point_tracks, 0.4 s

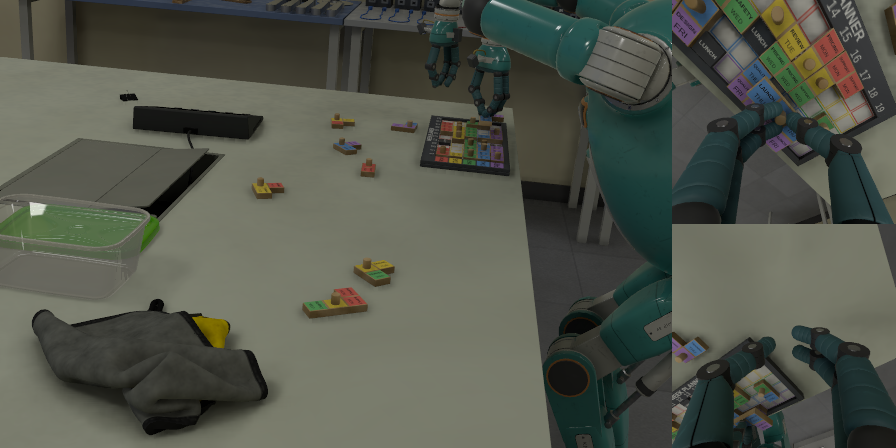R 257 -355 2225, -6 93 36, 67 -23 71, 16, tips 0 -17 145, 12 16 147, -12 16 147. L 341 -261 2050, -7 93 35, -65 -31 69, 2, tips 0 10 146, 12 -10 147, -12 -9 147. Base. Camera 539, 7 -93 -36
0: (444.1, 30.3, 2.183)
1: (434.8, 80.2, 2.212)
2: (443.4, 78.5, 2.238)
3: (0.000, -0.017, 0.145)
4: (0.012, 0.016, 0.147)
5: (-0.012, 0.016, 0.147)
10: (491.8, 55.6, 2.008)
11: (481.1, 107.2, 2.058)
12: (488.6, 109.4, 2.042)
13: (0.000, 0.010, 0.146)
14: (0.012, -0.010, 0.147)
15: (-0.012, -0.009, 0.147)
base: (0.000, 0.000, 0.000)

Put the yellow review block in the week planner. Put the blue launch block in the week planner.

0: (444.0, 30.3, 2.183)
1: (434.6, 80.2, 2.212)
2: (443.3, 78.5, 2.238)
3: (0.000, -0.018, 0.145)
4: (0.012, 0.017, 0.147)
10: (491.0, 61.0, 2.012)
11: (480.7, 112.4, 2.062)
12: (487.3, 114.5, 2.048)
13: (0.000, 0.008, 0.145)
14: (0.012, -0.008, 0.146)
15: (-0.012, -0.007, 0.146)
